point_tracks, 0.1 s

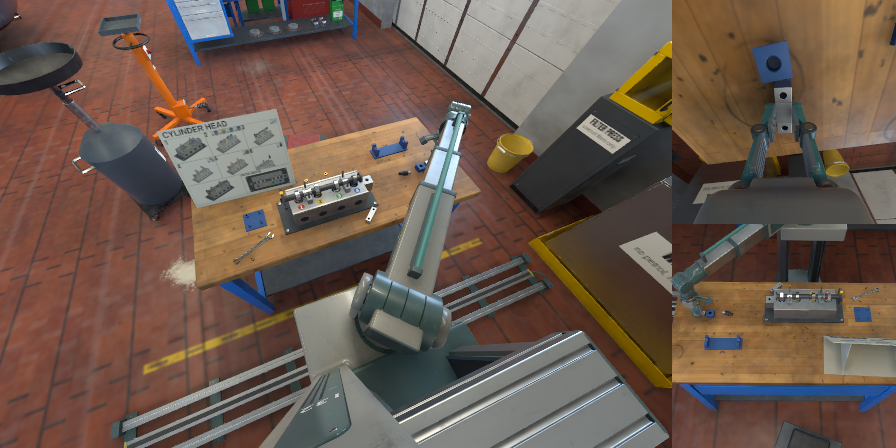R 445 -292 1022, 0 50 86, -20 -85 49, 20. Base. Head -20 60. Camera 777, 0 -50 -87
0: (443.7, 137.1, 0.918)
1: (434.4, 162.2, 1.012)
2: (430.8, 156.0, 1.032)
base: (0.000, 0.000, 0.000)
head: (-0.348, 1.046)

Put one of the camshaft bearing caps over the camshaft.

0: (442.3, 130.0, 0.874)
1: (432.7, 156.0, 0.970)
2: (429.0, 151.4, 0.985)
